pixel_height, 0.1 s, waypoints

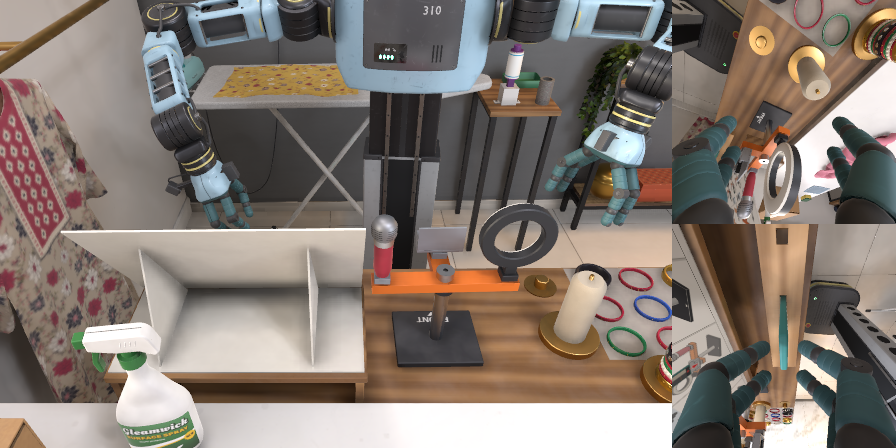R -208 592 778, 34 94 0, 2 0 100, 28, tips 19 -22 131, 19 22 131, -19 22 131, -19 -22 131. L 414 494 690, -30 94 -17, 49 0 -87, 99, tips 19 58 131, 19 -57 131, -19 -58 131, -19 58 131. Base. Camera 780, -1 61 79, 100 2 0

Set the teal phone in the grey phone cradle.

R245231161500500501499t500500500i500500500m500500500r500500500 L583199286500500500499t500500501i500500500m500501500r500499499 B500500500
